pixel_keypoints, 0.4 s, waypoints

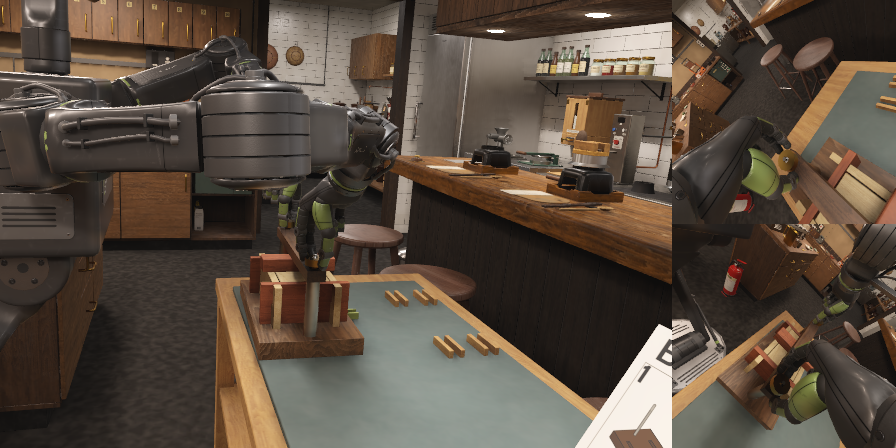R -32 51 891, -7 97 22, -47 -22 86, 35, tips 15 22 124, 23 72 126, 7 72 125, -10 41 65, -22 39 59. L -97 -8 1131, -7 97 22, -13 21 -97, 35, tips 15 -22 124, 23 -72 126, 6 -72 125, -10 -41 66, -21 -39 59. Base. Camera 422, 7 -97 -22

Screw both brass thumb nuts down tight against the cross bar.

R484434501490553508468541494t500501500i501499500r500500500l500500500 L454402500452497498449487503t500500500i500500500m500500500r500500500l500500500 B500500500
